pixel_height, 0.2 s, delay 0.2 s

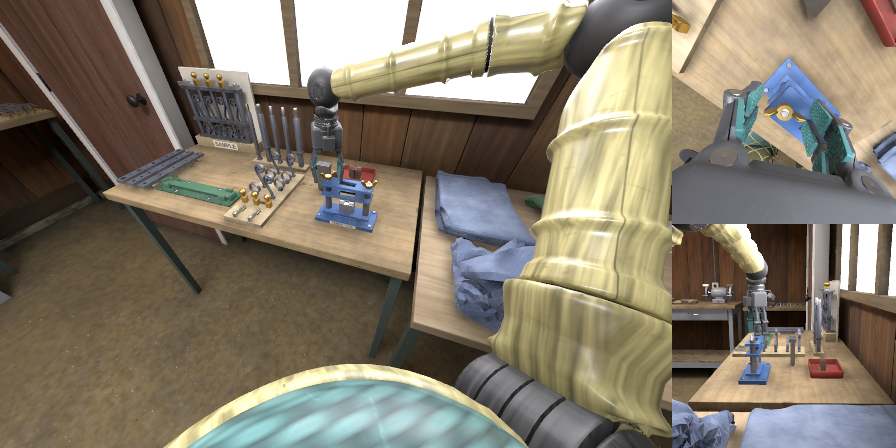R -26 352 617, 0 100 0, 99 0 15, 62. Base. Head -21 42. Camera 513, 0 67 74, 100 0 0

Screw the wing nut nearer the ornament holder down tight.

R324178164500500500500 B500500500
